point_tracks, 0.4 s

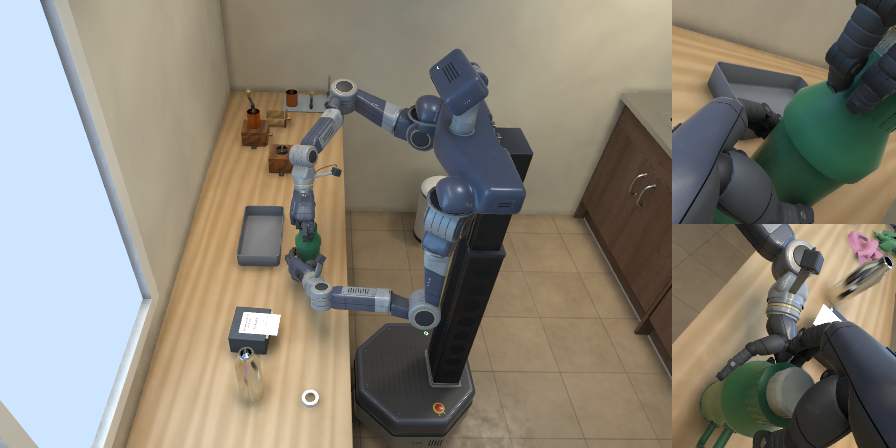R -89 13 1645, -4 64 77, 2 77 -64, 70, tips 15 4 124, 24 89 125, 6 89 125, -10 40 64, -21 40 57. L -94 103 1718, 26 -35 90, 96 22 -19, 71, tips 15 -6 124, 24 -92 125, 5 -91 125, -10 -43 56, -22 -42 50. Base. Camera 1346, 3 -74 -67
0: (307.1, 201.9, 1.553)
1: (307.5, 216.4, 1.674)
2: (307.1, 238.1, 1.616)
3: (0.015, 0.004, 0.124)
4: (0.024, 0.089, 0.125)
5: (0.006, 0.089, 0.125)
6: (-0.010, 0.040, 0.064)
7: (-0.021, 0.040, 0.057)
10: (295.0, 269.3, 1.610)
11: (319.9, 257.0, 1.709)
12: (294.2, 250.8, 1.727)
13: (0.015, -0.006, 0.124)
14: (0.024, -0.092, 0.125)
15: (0.005, -0.091, 0.125)
16: (-0.010, -0.043, 0.056)
17: (-0.022, -0.042, 0.050)
base: (0.000, 0.000, 0.000)

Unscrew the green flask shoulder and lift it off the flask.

0: (304.1, 200.9, 1.555)
1: (315.7, 218.0, 1.669)
2: (299.0, 236.0, 1.621)
4: (0.023, 0.089, 0.125)
6: (-0.010, 0.040, 0.066)
7: (-0.021, 0.040, 0.059)
10: (295.0, 269.2, 1.610)
11: (317.8, 256.4, 1.710)
12: (296.2, 251.2, 1.725)
13: (0.019, -0.049, 0.115)
14: (0.023, -0.069, 0.124)
15: (0.004, -0.071, 0.122)
16: (-0.010, -0.043, 0.055)
17: (-0.021, -0.041, 0.051)
